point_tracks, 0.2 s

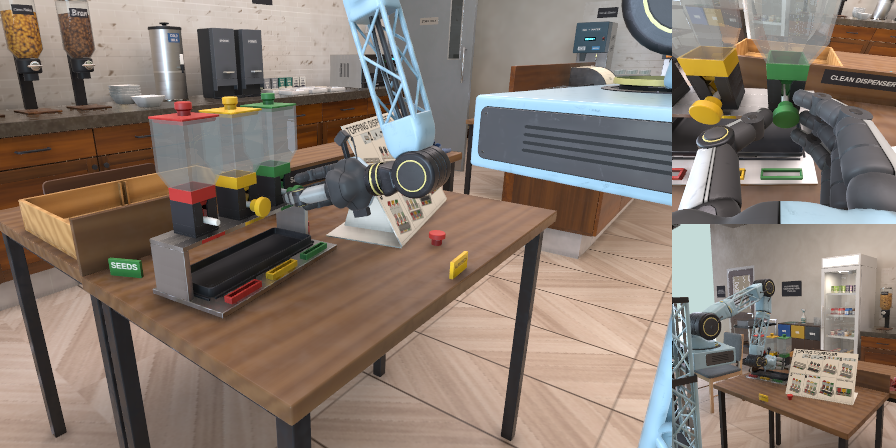R -72 -63 1001, -79 10 60, 55 -29 78, 34, tips 0 -27 176, 30 20 177, 0 30 179, -30 22 177. Base. Camera 409, -1 -94 -33
0: (347.0, 184.0, 0.929)
1: (292.1, 195.9, 0.980)
2: (307.9, 189.8, 1.022)
3: (0.000, -0.027, 0.176)
4: (0.030, 0.020, 0.177)
5: (0.000, 0.030, 0.179)
6: (-0.030, 0.022, 0.177)
base: (0.000, 0.000, 0.000)

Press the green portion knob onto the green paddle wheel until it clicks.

0: (345.6, 183.9, 0.931)
1: (290.7, 195.9, 0.981)
2: (306.9, 189.6, 1.024)
4: (0.030, 0.022, 0.177)
5: (0.000, 0.031, 0.179)
6: (-0.030, 0.023, 0.176)
